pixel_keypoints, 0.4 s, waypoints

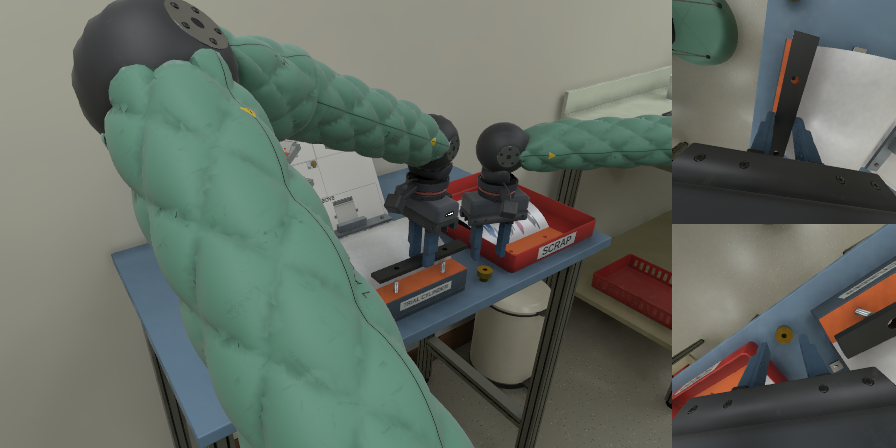R 291 52 978, 2 88 48, -98 11 -16, 41. L 151 55 899, 2 87 49, -53 -40 74, 26. Base. Camera 597, -2 -87 -49

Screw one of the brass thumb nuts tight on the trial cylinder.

R657468511 L589459503579544496590556509
